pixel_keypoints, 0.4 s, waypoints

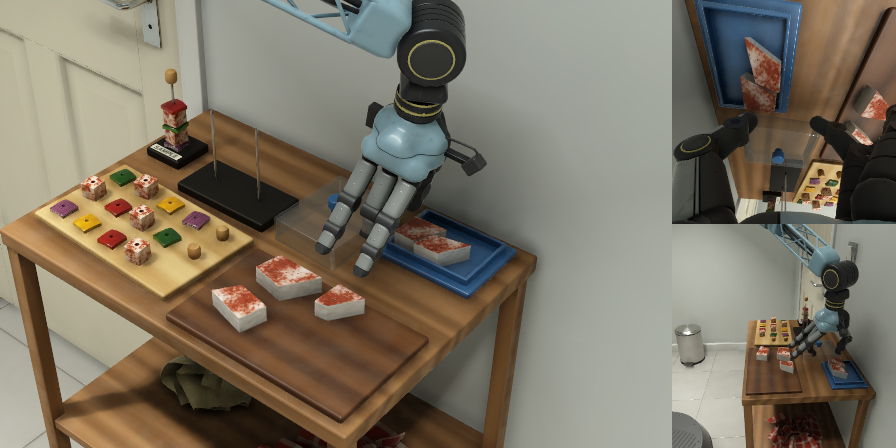R 79 -12 1500, -12 73 67, -58 50 -65, 69, tips 0 -47 176, 30 124 157, 0 45 178, -30 122 159. Camera 967, 1 -80 -60

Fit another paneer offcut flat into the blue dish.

R511404478501487479492549466t500499500i500500500r500504496
